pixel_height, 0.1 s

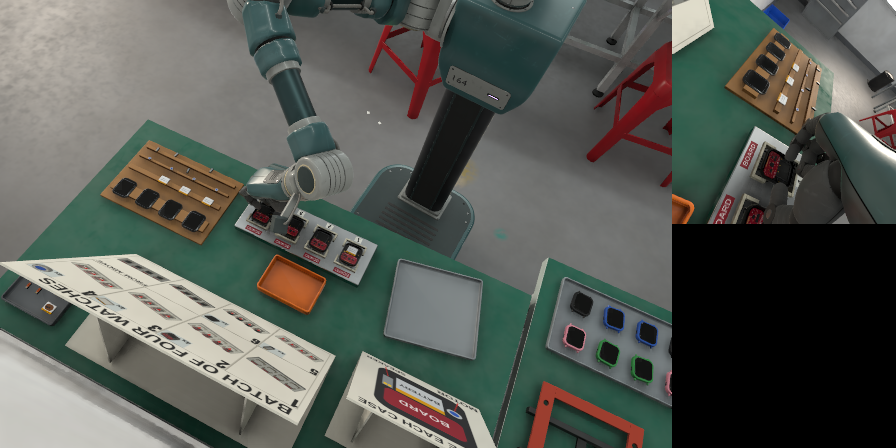R -62 797 457, 1 100 0, -87 1 49, 15, tips 18 26 106, 17 68 108, 6 43 74, -10 40 66, -21 39 60. Base. Camera 827, 8 87 48, 100 -9 0

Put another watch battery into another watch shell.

R244202030500499501501t500500500m500500500r500500500l500500500 B500500500
